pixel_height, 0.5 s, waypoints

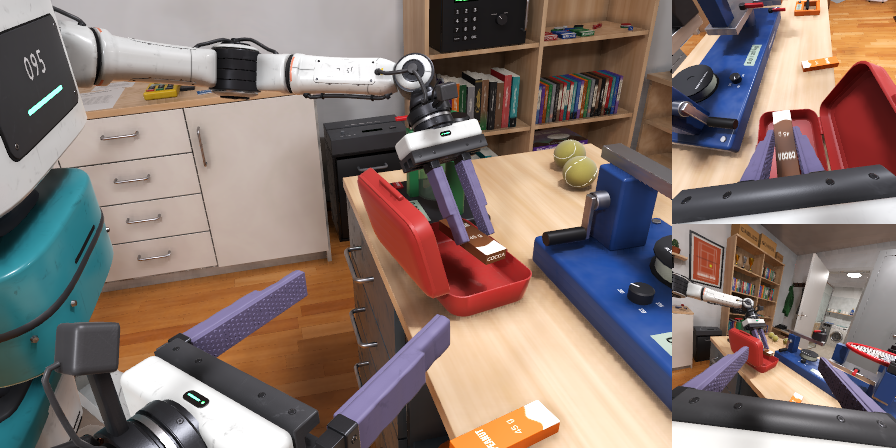R -4 262 333, 62 7 78, 78 -7 -62, 128. L 174 408 690, 25 77 -58, -91 0 -40, 34. Camera 500, -4 48 88, 100 8 0

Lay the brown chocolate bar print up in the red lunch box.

R356310238 L462229086501509501466
